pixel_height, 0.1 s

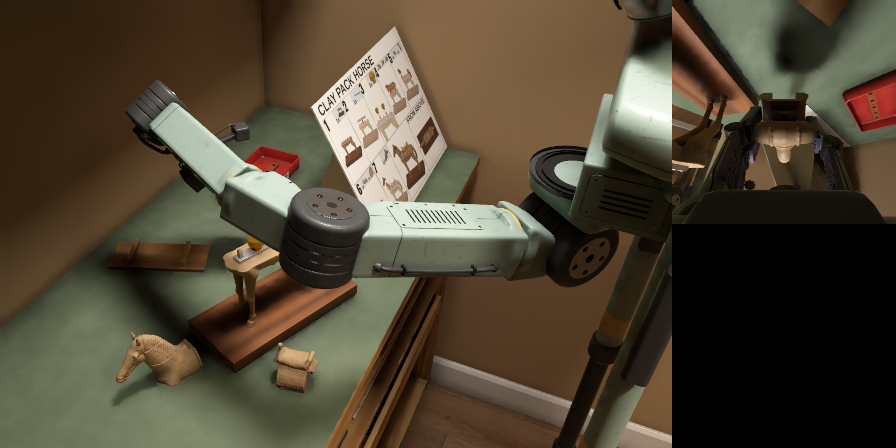R -131 673 945, 49 84 25, -45 0 89, 55. Base. Camera 792, 1 60 80, 100 -2 0

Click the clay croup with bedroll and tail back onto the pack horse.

R257186167494494511491 B500500500
